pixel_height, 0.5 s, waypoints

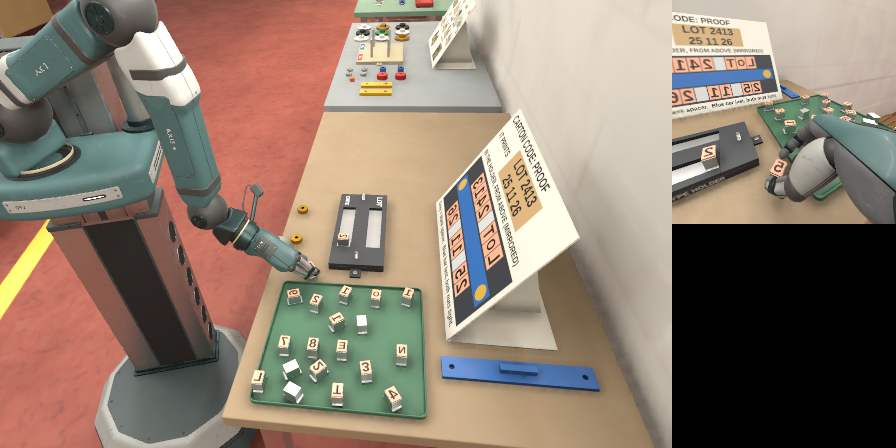R -89 636 643, 51 77 38, 59 0 -81, 19, tips 15 23 124, 15 70 126, 6 44 74. Base. Camera 671, -3 63 77, 100 5 0

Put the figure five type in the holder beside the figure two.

R308266028500500500491t501503500i500493499m500500500 B500500500
